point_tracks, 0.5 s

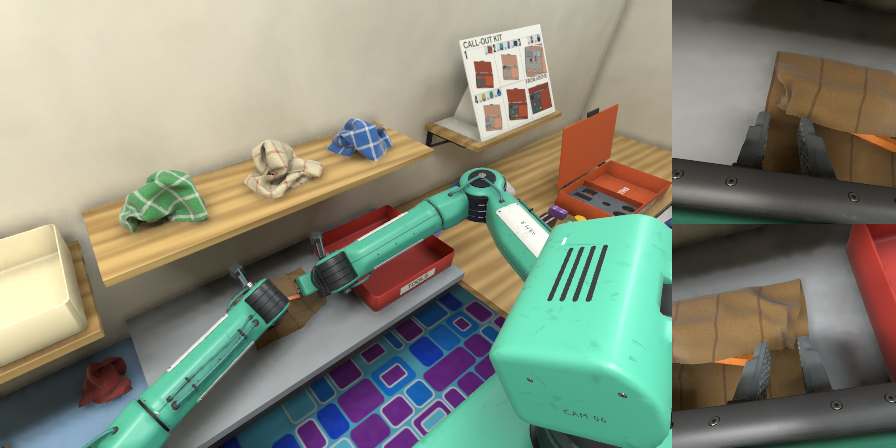R -72 155 977, -35 26 90, 84 -34 43, 28. L -207 213 905, -34 29 89, 84 -34 43, 28. Base. Camera 1605, -1 -79 -61
0: (322.2, 275.9, 0.869)
1: (299.6, 285.6, 0.966)
2: (315.3, 278.1, 0.987)
10: (257.8, 305.7, 0.797)
11: (259.3, 306.1, 0.915)
12: (240.9, 314.8, 0.894)
base: (0.000, 0.000, 0.000)

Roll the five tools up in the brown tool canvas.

0: (325.3, 273.8, 0.846)
1: (305.5, 292.3, 0.940)
2: (321.6, 284.5, 0.960)
10: (258.8, 309.2, 0.769)
11: (263.6, 316.6, 0.882)
12: (244.7, 326.1, 0.861)
